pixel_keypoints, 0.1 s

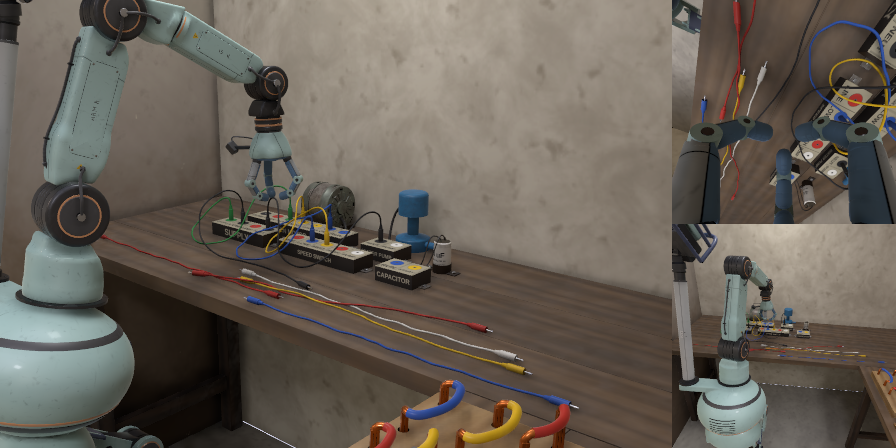R -137 -54 1706, 5 98 22, 72 -18 67, 28, tips 0 -22 133, 19 11 132, -19 11 133. Base. Camera 560, -1 -96 -26

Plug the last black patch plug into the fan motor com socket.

R439390481431476484455471478t500501500i500500500m499500500 B500500500
